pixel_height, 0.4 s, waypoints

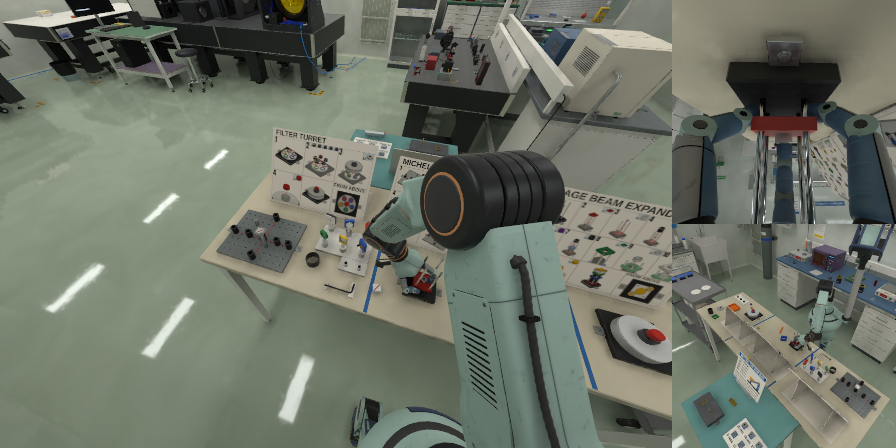R 273 664 305, 62 76 -19, 62 -33 71, 41, tips 0 -34 146, 29 13 146, -17 11 145. Base. Camera 699, 0 78 63, 100 0 0

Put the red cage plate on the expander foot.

R422279036500500500511t500493500i506503500m494503500 B500500500
